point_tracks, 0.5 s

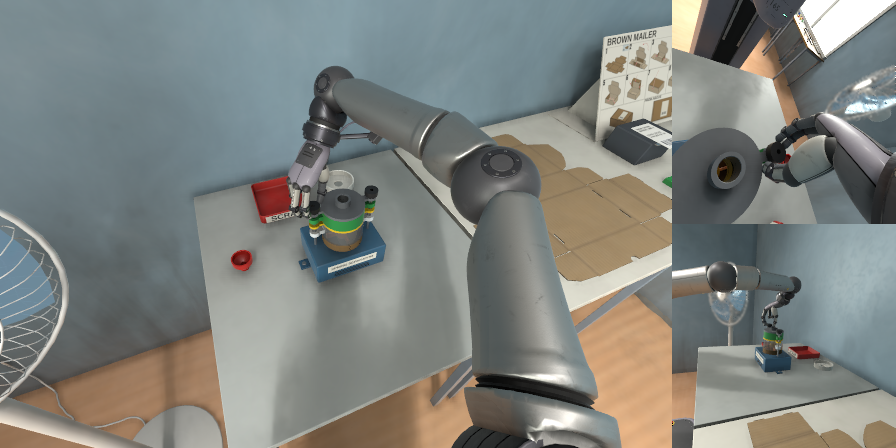R -43 -34 584, 0 66 75, -55 63 -56, 31, tips 13 18 104, 20 61 105, 5 61 104, -8 34 55. Base. Head -22 48. Camera 581, 0 -67 -74
0: (307.4, 150.3, 0.494)
1: (319.8, 196.7, 0.598)
2: (303.7, 213.1, 0.570)
3: (0.013, 0.018, 0.104)
4: (0.020, 0.061, 0.105)
5: (0.005, 0.061, 0.104)
6: (-0.008, 0.034, 0.055)
base: (0.000, 0.000, 0.000)
head: (-0.390, 0.832)

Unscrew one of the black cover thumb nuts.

0: (308.2, 150.3, 0.494)
1: (326.3, 206.6, 0.580)
2: (298.4, 203.3, 0.586)
3: (0.013, 0.017, 0.105)
4: (0.020, 0.062, 0.105)
5: (0.005, 0.062, 0.105)
head: (-0.388, 0.832)
